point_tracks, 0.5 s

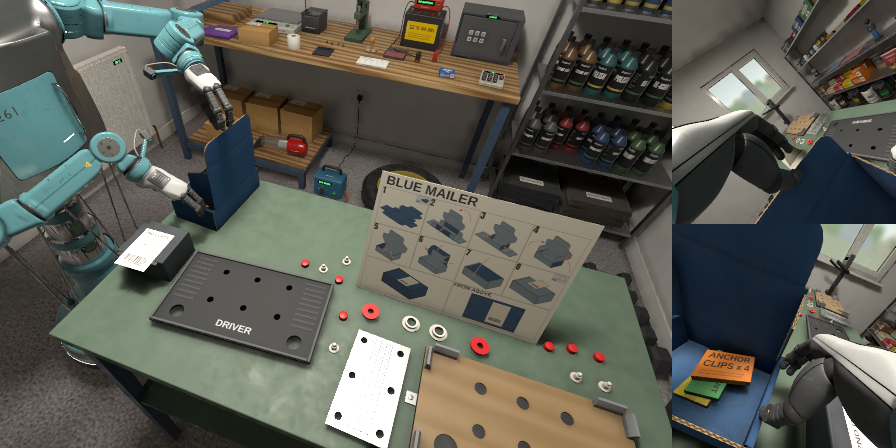R -382 -53 923, 9 44 89, 88 38 -28, 60, tips 16 9 124, 21 84 125, 4 84 125. L -274 -236 833, 26 87 43, -66 -17 73, 26, tips 15 -25 124, 21 -67 126, 4 -67 125. Base. Camera 1540, 6 -71 -70
0: (164.7, 177.2, 0.816)
1: (177.2, 197.3, 0.934)
2: (200.6, 208.5, 0.911)
3: (0.016, 0.009, 0.124)
4: (0.021, 0.084, 0.125)
5: (0.004, 0.084, 0.125)
10: (197.4, 69.4, 0.781)
11: (215.0, 123.3, 0.850)
12: (223.2, 122.5, 0.816)
13: (0.015, -0.025, 0.124)
14: (0.021, -0.067, 0.126)
15: (0.004, -0.067, 0.125)
base: (0.000, 0.000, 0.000)

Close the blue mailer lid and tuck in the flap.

0: (165.6, 180.7, 0.826)
1: (178.6, 201.1, 0.944)
2: (200.9, 211.7, 0.920)
3: (0.010, 0.012, 0.125)
5: (0.004, 0.083, 0.125)
10: (202.1, 85.1, 0.807)
11: (220.0, 136.1, 0.871)
12: (225.2, 136.0, 0.849)
13: (0.015, -0.033, 0.124)
14: (0.021, -0.054, 0.125)
15: (0.004, -0.058, 0.125)
